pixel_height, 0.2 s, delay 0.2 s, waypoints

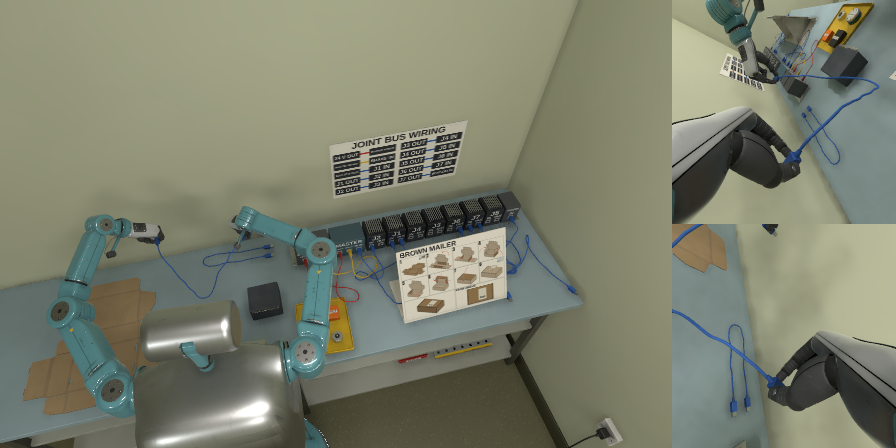R -401 1219 955, 14 97 18, -79 0 62, 3, tips 15 34 124, 16 59 125, 7 45 63. L -706 1173 906, -10 94 32, -95 0 -31, 3, tips 16 -34 124, 16 -59 125, 6 -45 62. Base. Camera 1492, -4 78 63, 100 5 0

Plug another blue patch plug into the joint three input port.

R261236237501506499497t502518494i503483493m500500500 L162232313500476501497t501484495i503517494m500500500 B500500500
